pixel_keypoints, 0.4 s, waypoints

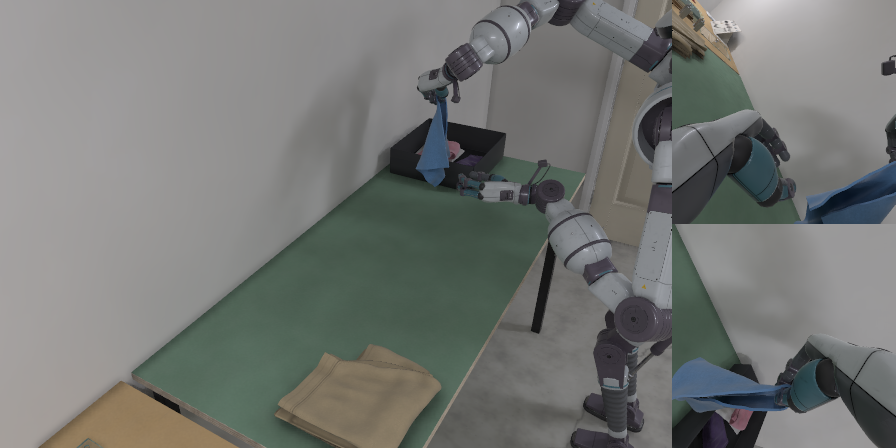R 335 -410 1937, 35 26 90, -88 -23 41, 0, tips 23 51 154, 32 65 155, 8 62 156. L 420 -146 1877, -56 -38 74, 83 -32 46, 29, tips 22 -32 153, 30 -82 154, 6 -82 154. Base. Camera 1905, -2 -85 -52

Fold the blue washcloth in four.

R593285500t503539481i496475488m499486491 L656432520629418517621423518t500494499i500502500m500501500 B500500500
